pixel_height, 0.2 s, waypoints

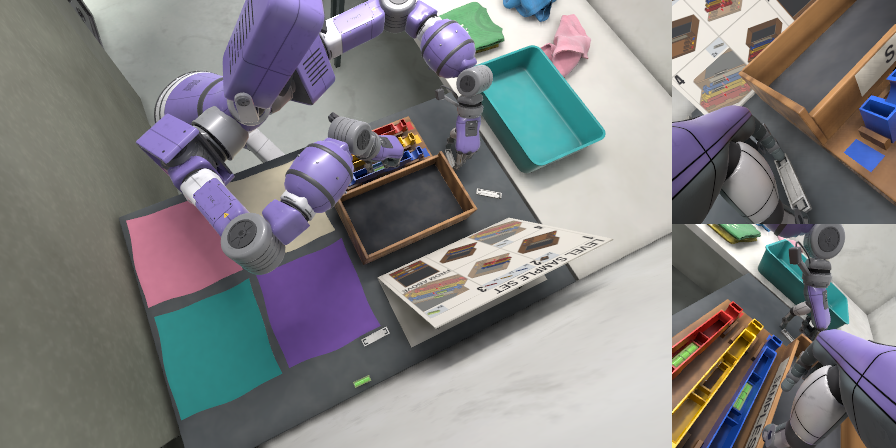R 148 819 439, 4 100 -9, 91 0 42, 25, tips 15 19 124, 15 75 125, 7 44 71, -10 41 64. L 380 916 523, 0 100 -1, -14 1 99, 40, tips 15 -10 124, 15 -85 125, 6 -43 75, -10 -40 66. Base. Camera 933, 4 95 32, 100 -4 0

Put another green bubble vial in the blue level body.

R373179122500500500504t500496500i500501500m500500503r500500503 L452153016500500500499t500500499i500502500m500500500r500500500 B500500500
